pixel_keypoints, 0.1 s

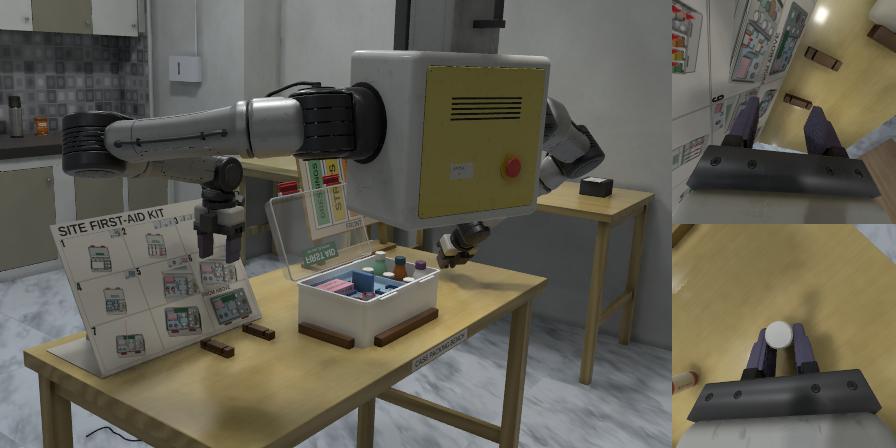R 312 104 1976, -28 55 78, 93 -3 36, 24. L -246 63 1479, -4 97 23, 89 13 -43, 57. Base. Camera 588, 3 -97 -23

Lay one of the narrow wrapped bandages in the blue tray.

R620502489600543489606543484 L383460500 B500500500
